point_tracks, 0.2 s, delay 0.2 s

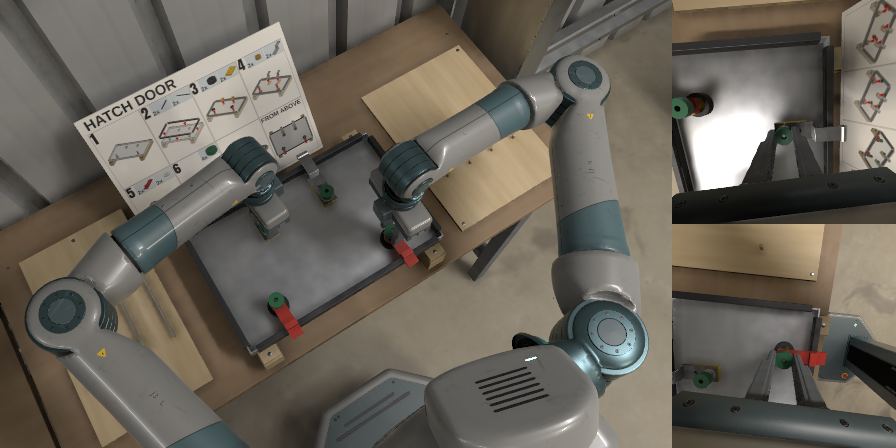R 109 12 1156, 0 37 93, 49 81 -32, 28. L -137 3 1177, 0 37 93, -59 -75 30, 27. Base. Camera 1169, 0 -37 -93
0: (397.6, 204.4, 1.045)
1: (385.0, 219.1, 1.164)
2: (397.9, 239.3, 1.149)
10: (258.4, 199.8, 1.066)
11: (258.9, 215.6, 1.184)
12: (272.2, 233.4, 1.170)
base: (0.000, 0.000, 0.000)

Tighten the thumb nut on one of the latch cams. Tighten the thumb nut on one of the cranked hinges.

0: (397.5, 204.7, 1.045)
1: (393.8, 225.1, 1.159)
2: (389.0, 233.8, 1.153)
10: (258.5, 199.7, 1.066)
11: (267.6, 219.8, 1.181)
12: (263.3, 228.9, 1.174)
